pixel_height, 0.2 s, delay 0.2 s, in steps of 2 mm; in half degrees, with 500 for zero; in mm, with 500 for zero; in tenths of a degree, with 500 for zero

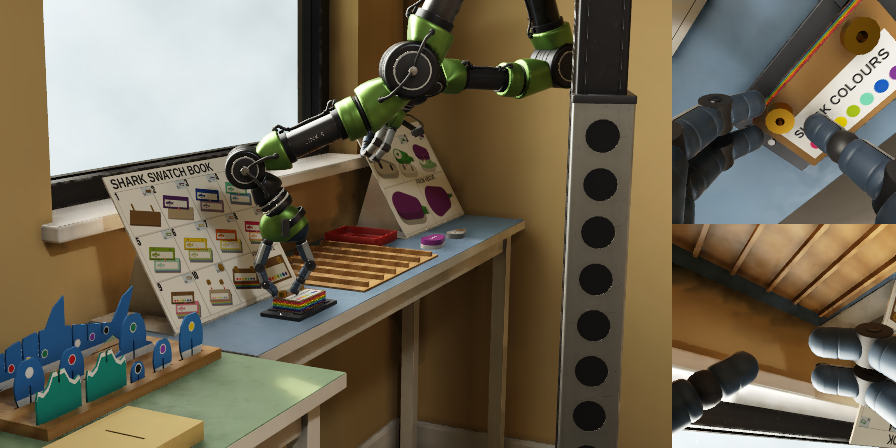R 63 269 2329, -52 85 -5, 21 7 -98, 27, tips 0 -22 129, 12 21 130, -12 22 130. L -95 460 1902, -1 100 -1, 99 1 13, 23, tips 0 21 146, 12 -19 147, -12 -19 147. Base. Camera 1270, 0 18 98, 100 0 0

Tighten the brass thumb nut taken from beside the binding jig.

R363157501500500500501t500499500i500500500m500500500 L282285406501390500501t500500500i500500500m500500500
